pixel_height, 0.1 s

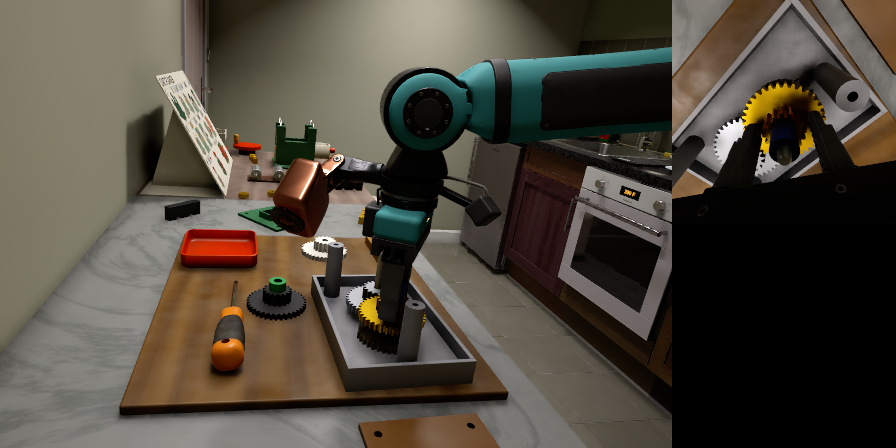R 93 261 506, 0 100 0, -34 0 -94, 47. Camera 334, 3 32 95, 100 -9 0

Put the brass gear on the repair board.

R393300073501500500460
